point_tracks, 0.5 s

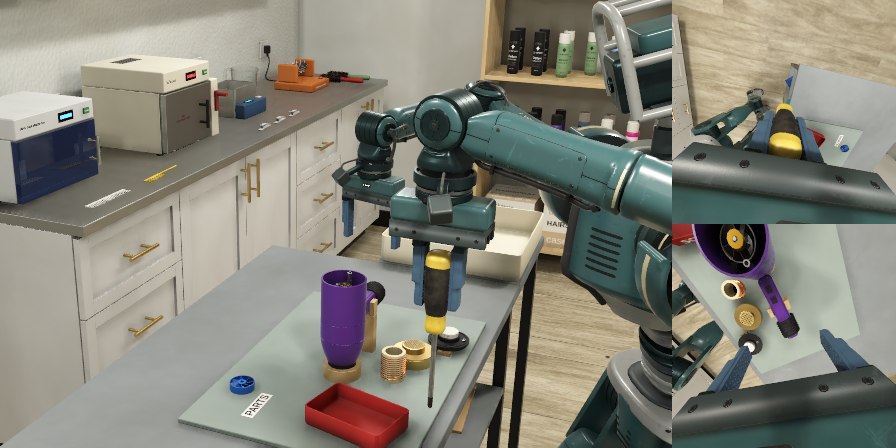R 68 23 1636, -2 94 34, -82 -21 53, 96. L 118 84 995, -2 94 33, -92 -14 36, 29. Base. Camera 1622, 2 -94 -33
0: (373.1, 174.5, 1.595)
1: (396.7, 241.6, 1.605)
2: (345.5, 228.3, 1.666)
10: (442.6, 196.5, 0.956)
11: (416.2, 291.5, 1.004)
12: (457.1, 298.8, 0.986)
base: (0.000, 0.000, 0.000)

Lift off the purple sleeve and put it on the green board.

0: (373.3, 174.5, 1.596)
1: (396.7, 241.6, 1.605)
2: (345.6, 228.3, 1.667)
10: (442.4, 195.8, 0.957)
11: (427.7, 292.9, 1.000)
12: (445.1, 296.0, 0.992)
base: (0.001, 0.015, 0.213)
